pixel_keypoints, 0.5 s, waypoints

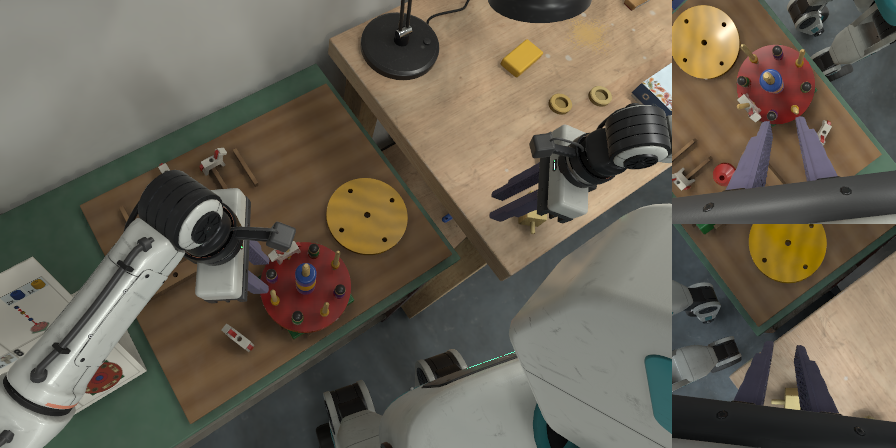R 280 -33 798, -32 28 91, 21 -91 35, 28. L -114 73 692, 13 34 93, 3 94 -34, 32. Base. Camera 871, 7 -34 -94

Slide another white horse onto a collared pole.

R714432500 L364616596387678568408637565 B500500500
